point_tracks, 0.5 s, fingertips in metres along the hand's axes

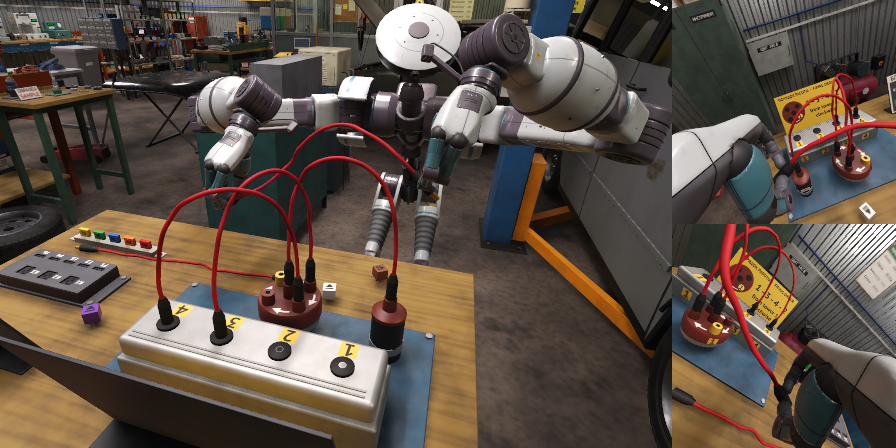R -245 -39 847, -23 90 36, -34 28 -90, 5, tips 24 37 134, 28 69 136, 9 56 79. L 146 -62 641, -29 84 47, 24 -41 88, 3, tips 23 -40 134, 27 -72 136, 9 -56 79. Base. Camera 536, 2 -88 -47
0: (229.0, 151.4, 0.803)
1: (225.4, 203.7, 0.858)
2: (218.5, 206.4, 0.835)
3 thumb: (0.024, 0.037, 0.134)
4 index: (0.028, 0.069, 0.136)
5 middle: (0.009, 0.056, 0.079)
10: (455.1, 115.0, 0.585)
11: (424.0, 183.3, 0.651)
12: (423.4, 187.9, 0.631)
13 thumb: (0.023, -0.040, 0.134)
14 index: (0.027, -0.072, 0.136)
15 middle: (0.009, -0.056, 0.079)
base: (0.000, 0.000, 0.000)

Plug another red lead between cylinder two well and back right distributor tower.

0: (225.8, 147.2, 0.736)
1: (238.5, 208.5, 0.770)
2: (231.7, 210.6, 0.753)
3 thumb: (0.026, 0.053, 0.126)
4 index: (0.031, 0.053, 0.126)
10: (485.3, 131.9, 0.472)
11: (421.6, 200.7, 0.537)
12: (421.0, 206.1, 0.520)
13 thumb: (0.027, -0.059, 0.123)
14 index: (0.031, -0.055, 0.126)
